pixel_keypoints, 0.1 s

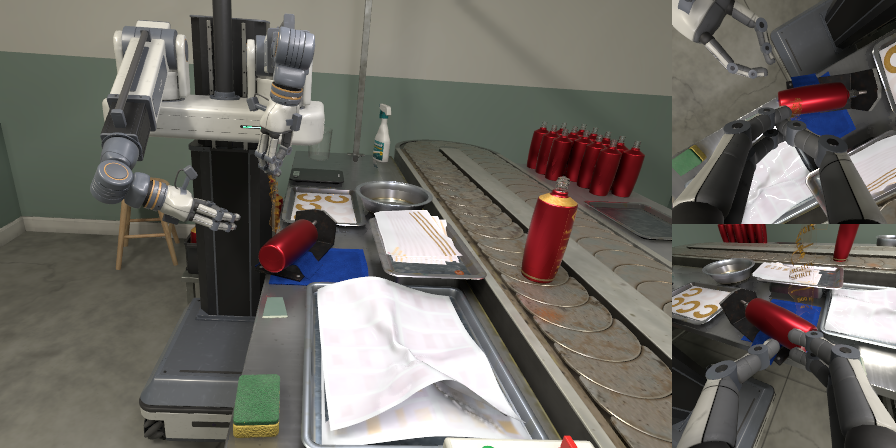R -236 -12 967, 81 28 52, 41 37 -84, 10, tips 0 -14 146, 12 13 147, -12 13 146. L -133 -115 913, -24 83 51, 51 -34 79, 0, tips 0 -1 143, 12 0 146, -12 5 143. Camera 529, 7 -92 -38

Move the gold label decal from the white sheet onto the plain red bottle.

R340466500392486503395495497t500500500i500500500m500501501 L446337501439416501434420500t500476483i500523486m500516490
